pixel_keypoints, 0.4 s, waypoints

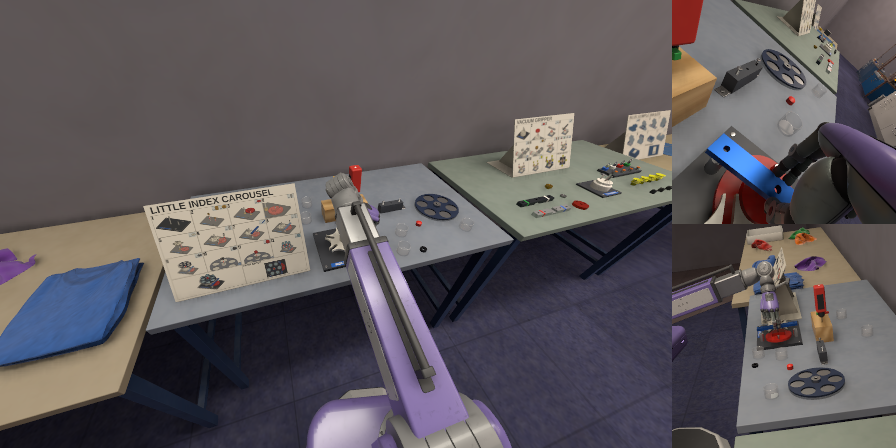R 105 15 828, -4 75 66, 96 -15 23, 20, tips 15 29 122, 23 64 123, 7 64 123, -8 28 65, -17 31 56. Base. Camera 644, 0 -74 -67

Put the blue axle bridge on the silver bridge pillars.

R532467507524507508530505504t501511497i499495499m500495498r500500499l500500501 B500500500
